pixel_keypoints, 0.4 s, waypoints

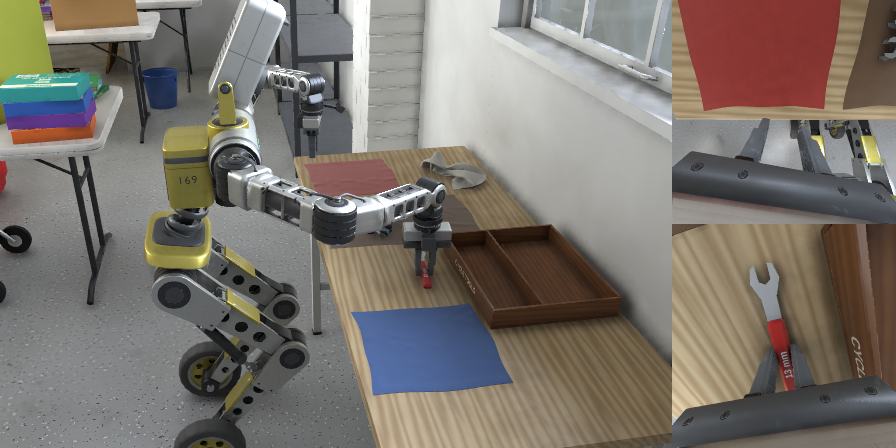R 215 112 1618, 1 88 47, 100 -1 1, 20. L -70 -224 2035, 1 88 47, -6 47 -88, 40. Base. Camera 866, 0 -89 -47

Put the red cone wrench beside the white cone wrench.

R589471489582538490591537489 B500500500
